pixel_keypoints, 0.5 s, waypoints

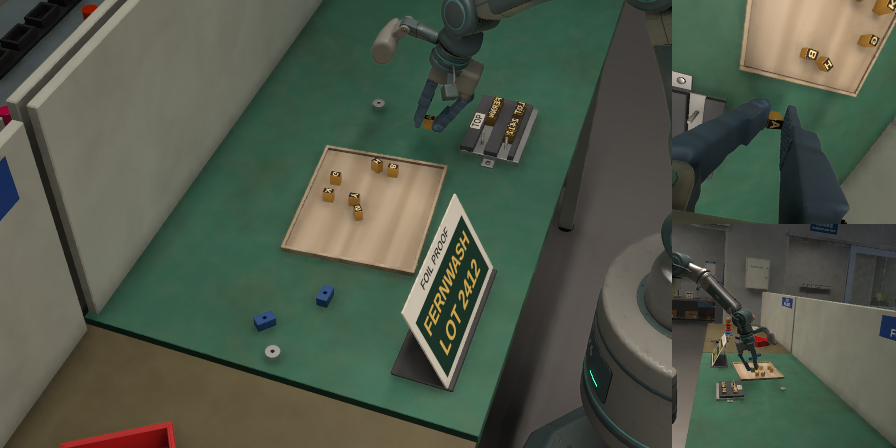R 158 -189 1814, -25 63 73, -92 -39 2, 18. Base. Camera 1225, -3 -71 -70

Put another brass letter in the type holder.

R666252519650329519635319520
